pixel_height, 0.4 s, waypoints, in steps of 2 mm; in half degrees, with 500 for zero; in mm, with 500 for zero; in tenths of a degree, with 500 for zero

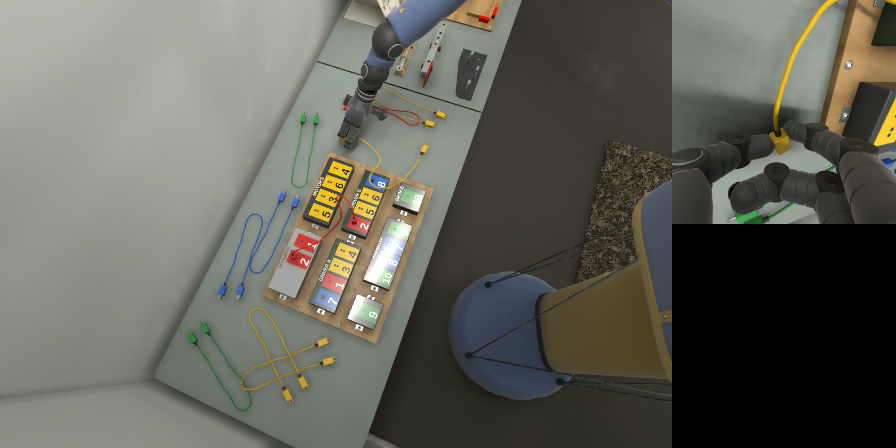R -26 1134 670, -33 91 -25, -33 -36 -87, 0, tips 0 -21 165, 15 8 175, -15 -26 118. Base. Camera 2005, -5 95 32, 100 5 0

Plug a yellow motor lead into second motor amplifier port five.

R345139435500500500501t500503501i500494498m500501500 B500500500
